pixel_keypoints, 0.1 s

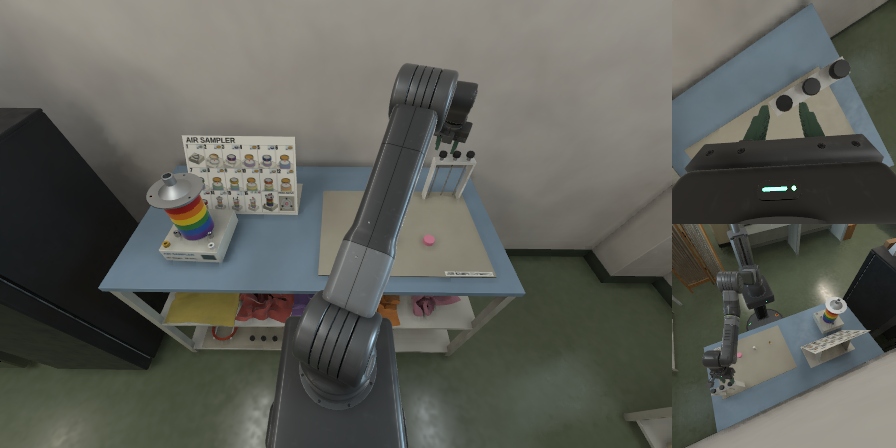R 388 -270 962, 16 38 91, 89 35 -30, 42. Base. Head 1 49. Camera 1571, 0 -65 -76

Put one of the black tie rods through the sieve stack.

R614355524600387519614393523 E499500
